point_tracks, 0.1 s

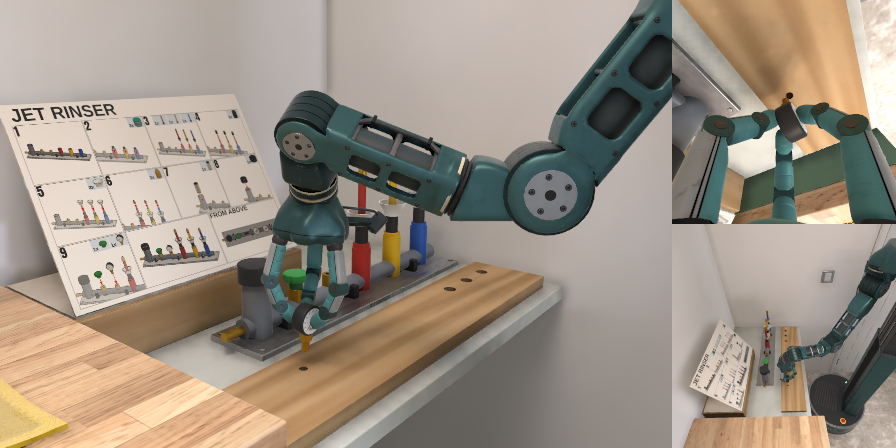R -41 112 812, -10 99 13, -15 11 -98, 17, tips 0 -14 151, 19 11 153, -12 7 150. Base. Camera 382, 0 -97 -25
0: (311.2, 218.1, 0.797)
1: (305.4, 307.6, 0.830)
2: (299.7, 314.8, 0.794)
3: (0.000, -0.014, 0.151)
4: (0.019, 0.011, 0.153)
5: (-0.012, 0.007, 0.150)
base: (0.000, 0.000, 0.000)

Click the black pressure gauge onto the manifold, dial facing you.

0: (324.7, 197.0, 0.830)
1: (318.2, 285.2, 0.855)
2: (315.2, 288.7, 0.833)
3: (0.000, -0.005, 0.146)
4: (0.001, 0.000, 0.143)
5: (0.000, 0.000, 0.143)
